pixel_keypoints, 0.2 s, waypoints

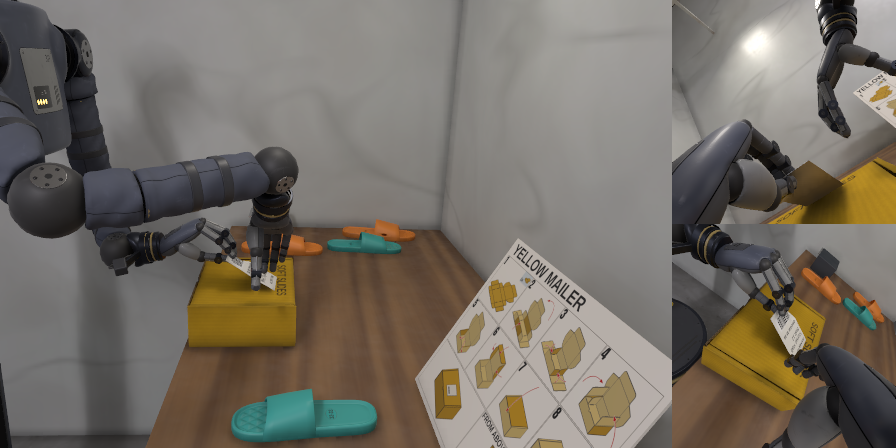R -139 89 994, -10 98 17, -10 -18 98, 96, tips 15 -12 123, 21 105 124, 4 106 125, -12 106 122, -28 104 102. L -216 63 1134, 86 47 19, -51 84 21, 0, tips 15 -41 124, 20 -52 125, 4 -53 125, -12 -49 121, -28 -50 110. Base. Camera 529, 4 -96 -28

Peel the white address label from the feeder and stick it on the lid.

R426474534420583535422560532t500500500i500500500m500500500r500500500l500499500 L334517503385566504390550503t502490497i500508497m500502499r500499500l500500500 B500500500
